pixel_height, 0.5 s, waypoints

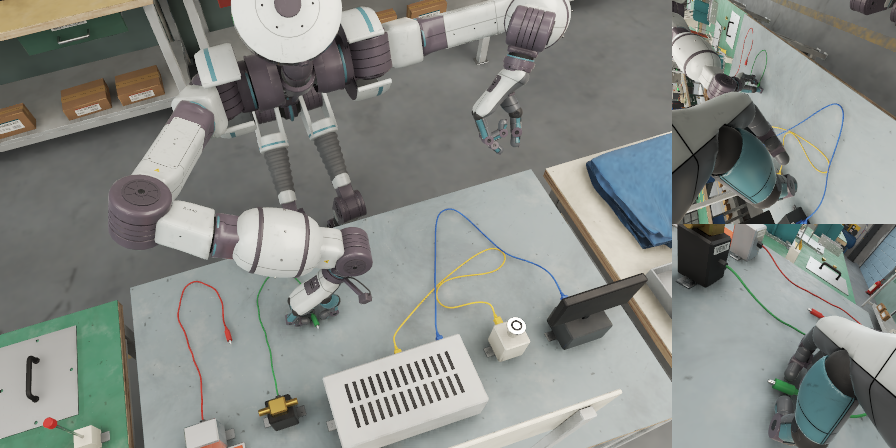R -144 1215 509, 1 100 -5, -97 0 -26, 12, tips 24 35 133, 26 81 135, 9 54 93. L 322 951 817, 36 79 -49, 93 -26 27, 6, tips 21 -39 153, 23 -77 155, 8 -54 93. Camera 1214, -6 84 54, 100 8 0

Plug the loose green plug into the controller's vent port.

R315318000500500500491t500505500i501492500m500500499 L505142263500500500499t500500500i500499500m500500500
